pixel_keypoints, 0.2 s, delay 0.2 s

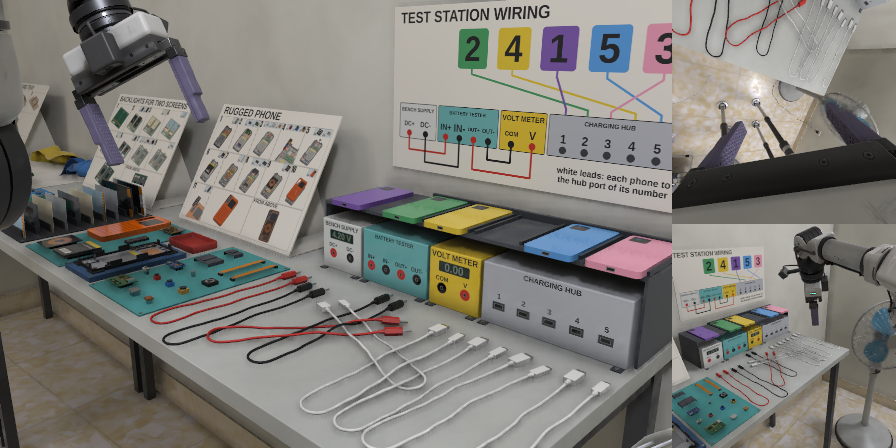R -207 -103 727, 40 91 5, 89 -38 -27, 110. Camera 407, -1 -96 -27

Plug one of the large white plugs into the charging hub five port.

R334205485357365396448255484
